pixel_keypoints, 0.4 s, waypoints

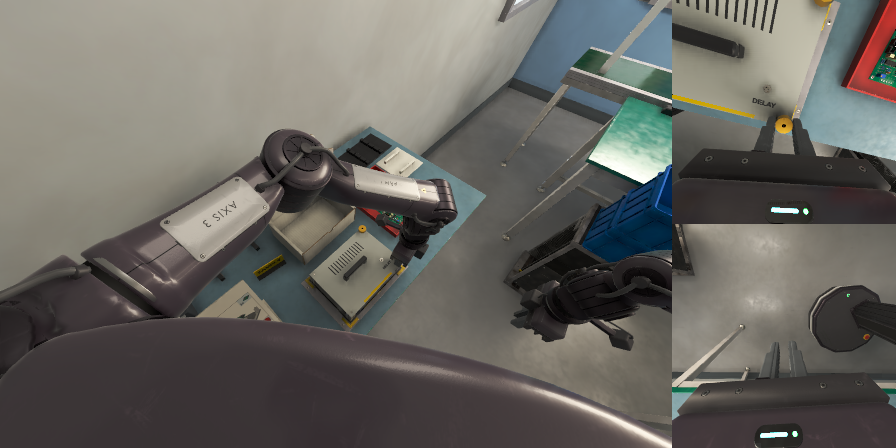R 437 227 577, -1 53 85, -63 65 -41, 12. L 191 102 714, 0 53 85, 57 -70 44, 23. Base. Head 10 58. Camera 743, 0 -53 -85

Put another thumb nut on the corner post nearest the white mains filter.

R720623501683632501679649501 L574520501569549489557550514 B500500500 E500500
